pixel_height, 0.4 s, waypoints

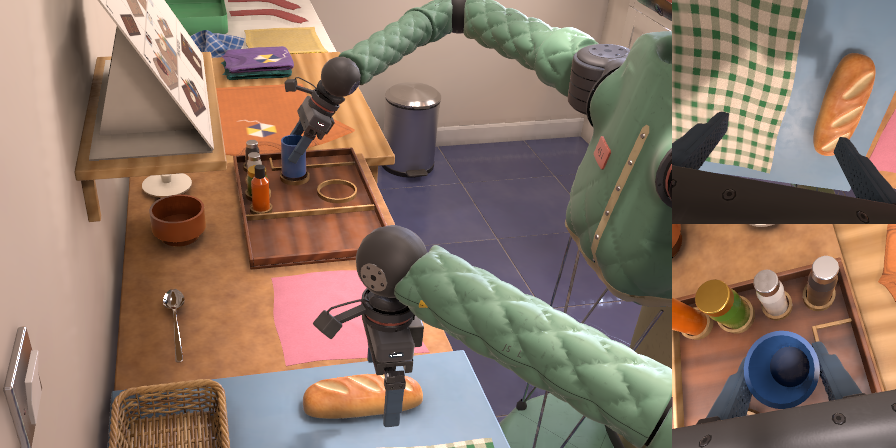R -84 833 1576, -52 85 -10, -19 0 98, 58. L 81 753 748, 0 100 0, -14 0 99, 110. Base. Camera 915, 1 55 84, 100 -2 0

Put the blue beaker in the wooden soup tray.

R292151080500500500494 L382383163500500500500 B500500500
